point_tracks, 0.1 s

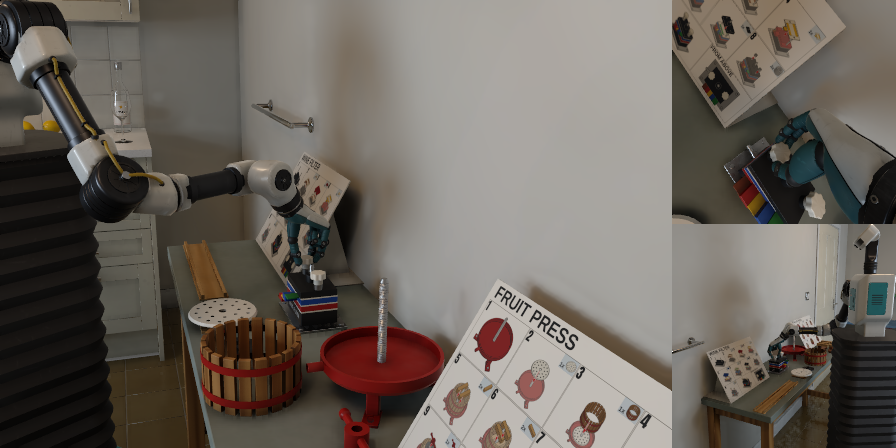R -67 74 1473, -2 96 28, 74 -17 66, 26, tips 13 26 124, 25 66 126, 6 67 125, -10 40 59, -21 40 53. Base. Camera 596, 1 -96 -27
0: (305.3, 204.1, 1.439)
1: (297.0, 258.6, 1.458)
2: (312.7, 254.4, 1.488)
3: (0.013, 0.026, 0.124)
4: (0.025, 0.066, 0.126)
5: (0.006, 0.067, 0.125)
6: (-0.010, 0.040, 0.059)
7: (-0.021, 0.040, 0.053)
base: (0.000, 0.000, 0.000)

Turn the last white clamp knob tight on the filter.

0: (304.6, 203.8, 1.441)
1: (298.1, 256.9, 1.469)
2: (311.3, 255.6, 1.478)
3: (0.018, 0.047, 0.118)
4: (0.023, 0.054, 0.123)
5: (0.006, 0.058, 0.122)
6: (-0.010, 0.041, 0.057)
